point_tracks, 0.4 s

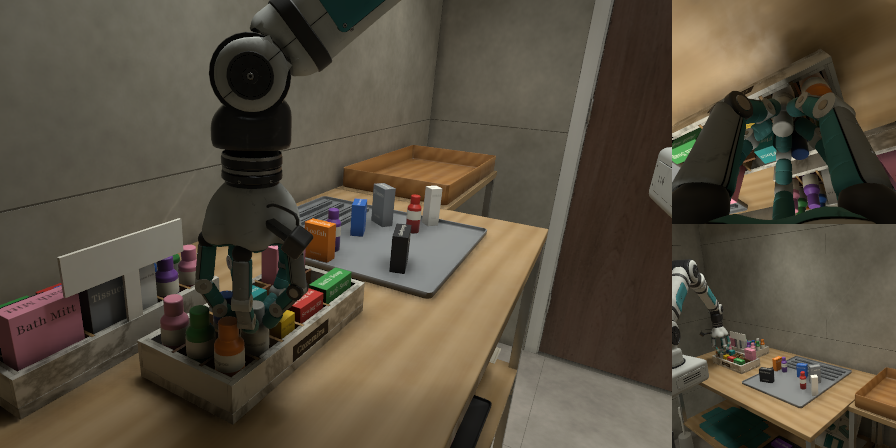R -91 97 520, -5 94 33, -93 -16 33, 24, tips 0 -19 146, 18 -6 146, 12 16 146, -12 17 146, -20 -6 146. Base. Camera 354, 5 -95 -32
0: (251.8, 207.4, 0.480)
1: (270.8, 314.9, 0.513)
2: (236.3, 305.9, 0.528)
3: (0.000, -0.019, 0.146)
4: (0.018, -0.006, 0.146)
5: (0.012, 0.016, 0.146)
6: (-0.012, 0.017, 0.146)
7: (-0.020, -0.006, 0.146)
base: (0.000, 0.000, 0.000)

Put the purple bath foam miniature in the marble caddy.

0: (252.0, 188.3, 0.474)
1: (274.0, 299.2, 0.505)
2: (233.5, 289.3, 0.522)
3: (0.000, -0.023, 0.146)
4: (0.023, -0.007, 0.146)
5: (0.014, 0.019, 0.146)
6: (-0.014, 0.020, 0.146)
7: (-0.023, -0.007, 0.146)
